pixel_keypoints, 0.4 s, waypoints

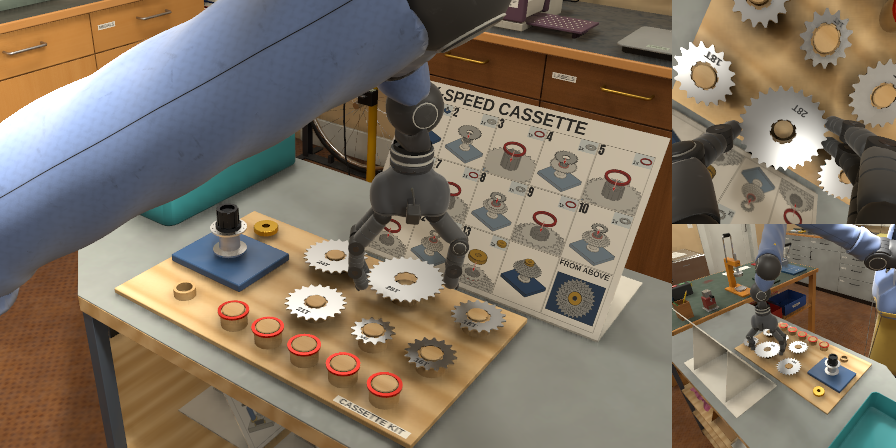R 103 74 1167, 0 87 49, -100 -5 8, 109, tips 0 -68 177, 15 63 178, -15 64 178. Base. Camera 691, 1 -87 -49

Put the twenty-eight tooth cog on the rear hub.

R526396490563508493486503492t500507501i500495500m500494500 B500500500
